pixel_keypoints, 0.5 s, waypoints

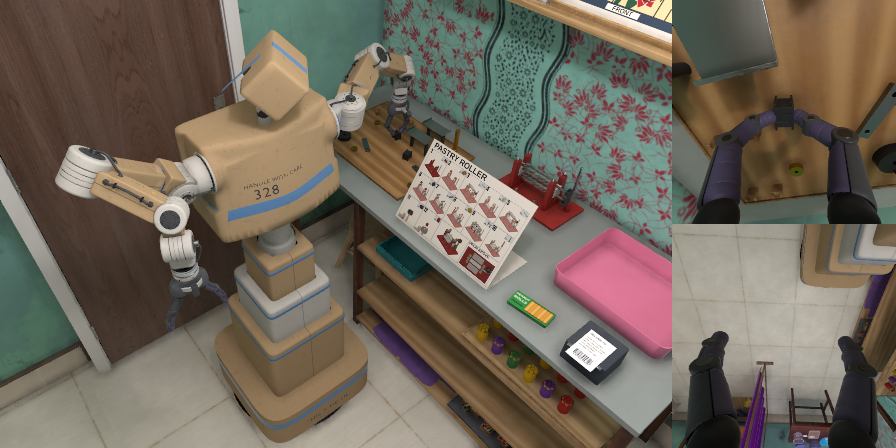R -341 217 1391, 1 72 69, 80 -43 42, 126, tips 0 -74 146, 0 74 147. L 244 -372 2260, 1 72 70, -89 32 -31, 17, tips 0 17 145, 0 -16 146. Base. Camera 1345, -2 -72 -69

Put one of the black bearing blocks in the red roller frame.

R353582500335651500388608500 L562307485558348486563346484t500467480i500545469 B500500500
